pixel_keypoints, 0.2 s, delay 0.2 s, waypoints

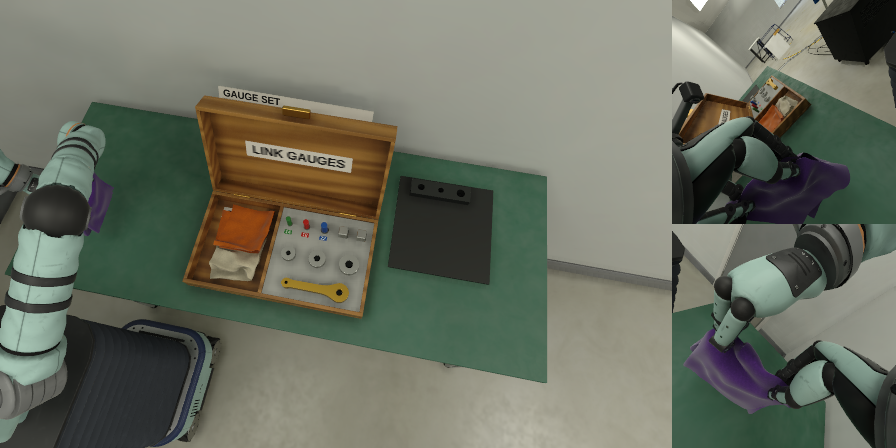R -646 -120 1015, 0 36 93, -98 -18 7, 0, tips 13 30 105, 19 42 105, 5 42 105. L -663 -39 984, 0 36 93, -98 -18 7, 0, tips 12 -29 105, 18 -41 105, 4 -42 106. Base. Camera 1107, 0 -36 -93

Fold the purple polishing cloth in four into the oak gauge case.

R220393500255431500248429500t503524490i497485493m499492496 L203443500232473500241476500t503475490i497516492m501508495 B505338501
